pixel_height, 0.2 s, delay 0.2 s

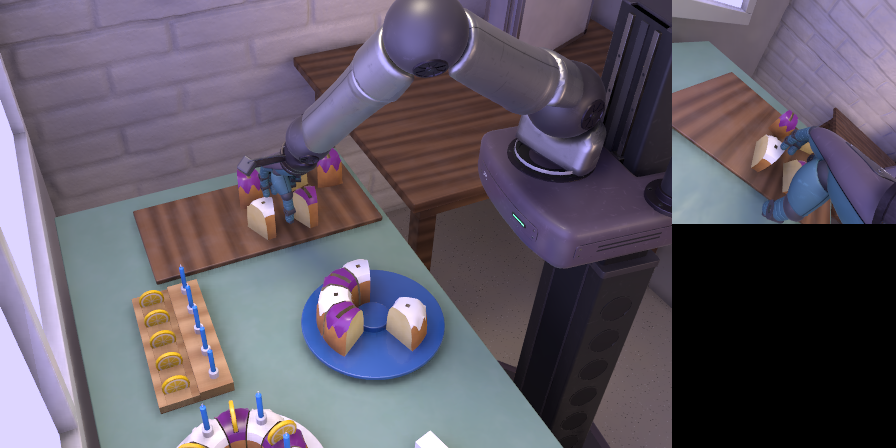R -109 835 1034, 0 100 0, -46 0 89, 75, tips 15 2 124, 24 91 125, 7 92 125, -10 40 66, -21 39 59. Base. Camera 945, 0 65 76, 100 0 0

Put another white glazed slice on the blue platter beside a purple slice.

R262193101500498501501t500500500i500501500m500500500r500500500l500500500 B500500500
